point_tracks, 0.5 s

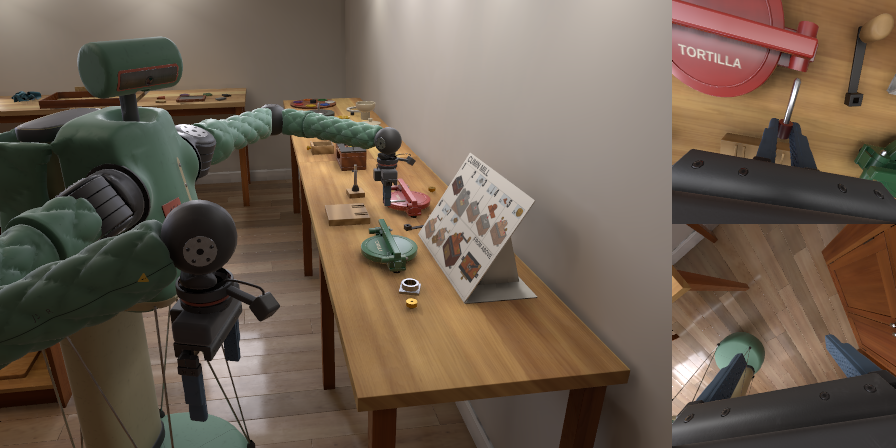R -159 207 727, 1 92 39, -18 39 -91, 110. L 172 -78 1852, 1 92 39, 10 38 -92, 17. Base. Camera 717, -1 -92 -39
0: (206.3, 300.5, 0.680)
1: (232.6, 349.5, 0.786)
2: (195.9, 412.9, 0.668)
10: (386.5, 166.0, 1.806)
11: (386.8, 202.0, 1.836)
12: (384.8, 198.2, 1.869)
base: (0.000, 0.000, 0.000)

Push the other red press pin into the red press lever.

0: (206.5, 300.6, 0.680)
1: (232.7, 349.6, 0.786)
2: (196.0, 412.9, 0.668)
10: (386.2, 172.1, 1.814)
11: (386.1, 206.9, 1.851)
12: (385.0, 204.8, 1.869)
